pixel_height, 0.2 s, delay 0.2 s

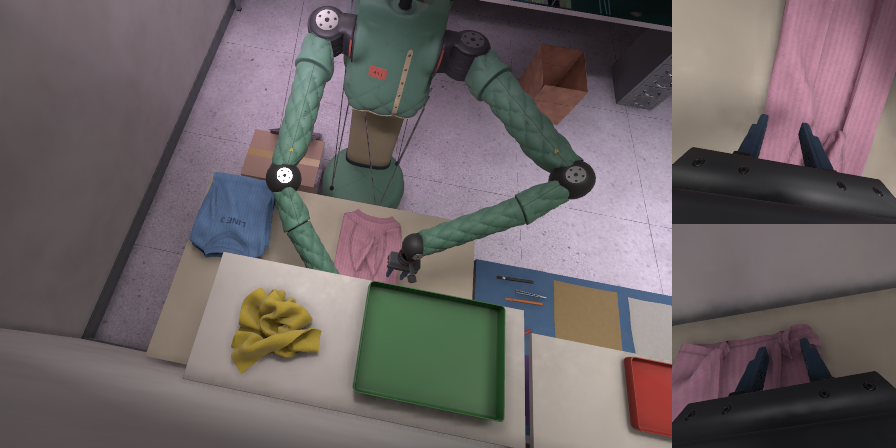R 43 1372 32, -20 72 -67, -98 -11 18, 44. L 276 1338 336, -16 96 -23, -98 -11 19, 44. Camera 1434, 3 93 38, 100 -4 0

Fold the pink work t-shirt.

R329356061499500496500 L393300089475498497500
